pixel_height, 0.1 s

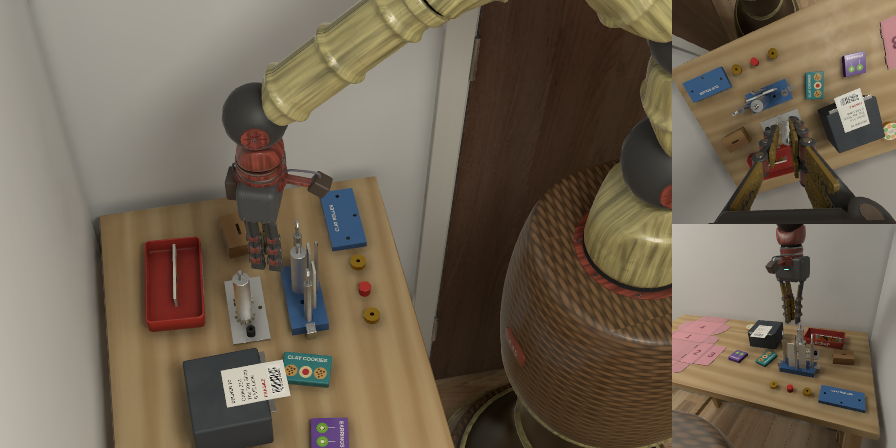R -91 1184 891, 1 100 0, -14 0 -99, 16. Camera 1359, 0 78 62, 100 0 0

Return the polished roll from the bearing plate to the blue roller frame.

R259252173500549501500
